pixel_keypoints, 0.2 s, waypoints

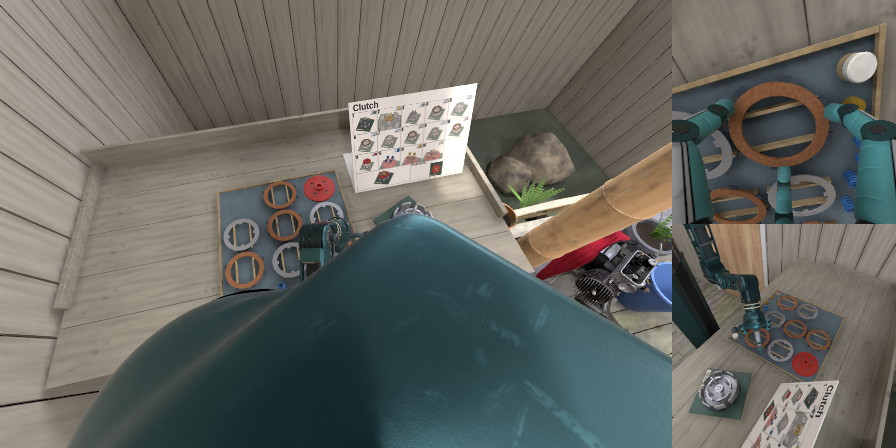R -7 83 798, 0 46 89, -52 76 -39, 108, tips 0 -70 152, 51 29 152, -51 30 153. Base. Head -53 63. Camera 776, 0 -46 -89

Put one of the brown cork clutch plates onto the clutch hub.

R497508468507512469487555476t500512501i493496500m507496500 B500500500 E501500
